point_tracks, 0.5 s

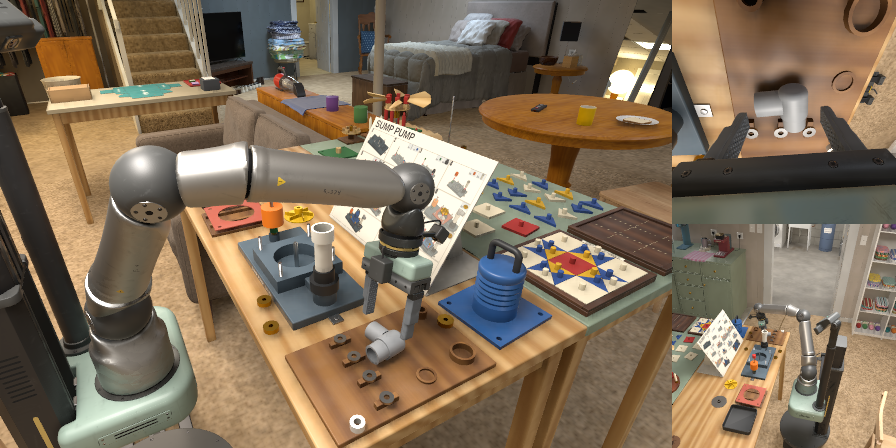R 86 158 705, -11 95 28, 61 29 -74, 80. Base. Camera 542, -1 -88 -47
0: (397.3, 250.4, 0.671)
1: (366.3, 304.4, 0.742)
2: (408.3, 331.8, 0.668)
base: (0.000, 0.000, 0.000)

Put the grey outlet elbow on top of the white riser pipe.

0: (396.2, 268.4, 0.682)
1: (365.0, 318.8, 0.755)
2: (406.1, 348.3, 0.682)
